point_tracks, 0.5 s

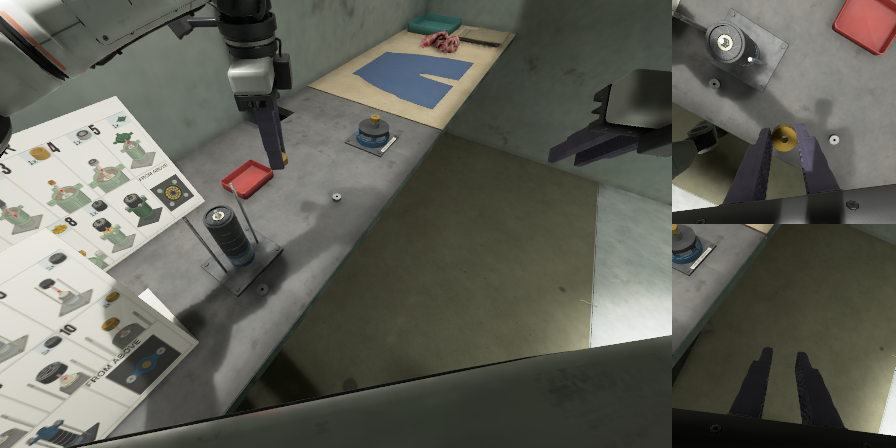R 384 -113 399, 14 7 99, 97 21 -15, 28. L -108 -126 450, 0 61 79, -7 -79 61, 29. Base. Camera 528, 0 -61 -79
0: (654.1, 118.2, 0.280)
1: (553.5, 151.9, 0.402)
2: (586.2, 156.7, 0.395)
10: (260.9, 86.6, 0.355)
11: (277.4, 147.0, 0.465)
12: (275.5, 163.4, 0.435)
base: (0.000, 0.000, 0.000)

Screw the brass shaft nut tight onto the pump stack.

0: (654.7, 118.5, 0.280)
1: (553.7, 151.9, 0.402)
2: (586.5, 156.7, 0.395)
10: (261.3, 86.4, 0.355)
11: (276.9, 151.5, 0.456)
12: (276.1, 158.3, 0.444)
base: (0.000, 0.000, 0.223)
